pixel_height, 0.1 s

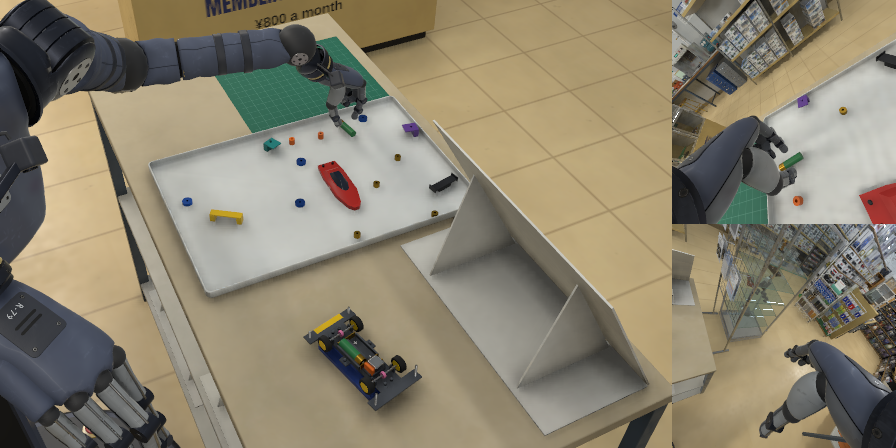R -190 542 342, 0 100 0, 91 0 -43, 96, tips 15 -12 123, 21 106 124, 4 106 125, -13 107 122, -28 104 102. L 22 961 1290, 0 100 0, -82 0 -58, 14, tips 15 -27 124, 15 -67 125, 6 -44 74, -10 -40 66, -22 -39 60. Base. Camera 1010, 0 70 71, 100 0 0

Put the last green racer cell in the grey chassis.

R093412468t500500500 L346113046501501500501t500500500i500499500m500500500r500500500l500500500 B500500500
